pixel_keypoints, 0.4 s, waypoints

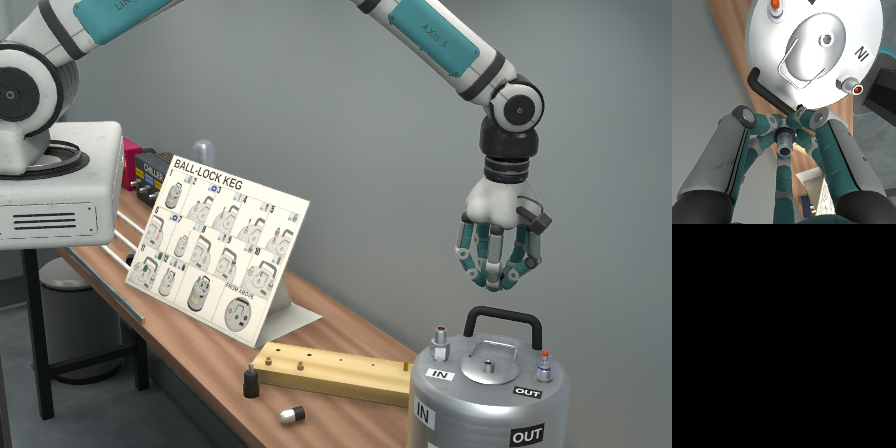R 226 75 1288, -2 93 36, -82 -22 53, 19, tips 0 -17 145, 17 -5 145, 11 14 145, -10 14 145, -16 -5 145. Base. Camera 859, 2 -93 -36

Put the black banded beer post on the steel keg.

R724483399723615407704611398t500519488i471507479m482477480r518478481l526508481
